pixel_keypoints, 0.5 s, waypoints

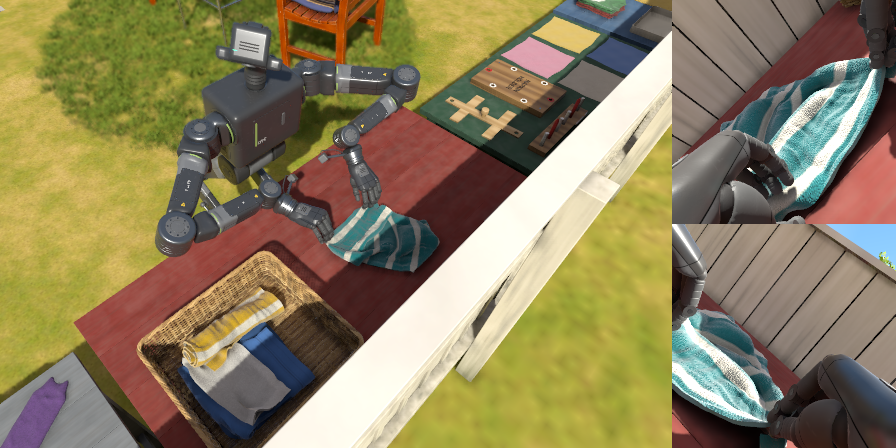R -23 30 1393, 48 70 53, 78 -6 -63, 0, tips 15 44 125, 22 52 126, 1 50 126, -13 47 122, -28 49 109. L 86 -75 1500, 6 70 71, -53 -58 61, 29, tips 15 -25 124, 21 -69 125, 4 -69 125, -12 -69 122, -27 -71 109. Base. Camera 1951, 2 -61 -79

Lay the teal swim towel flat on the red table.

R472472500t505539479i496475488m504487493r500501500l500501500 L524434505518463509527477513t500500500i500499500m500500500r500500500l500500501 B500500500
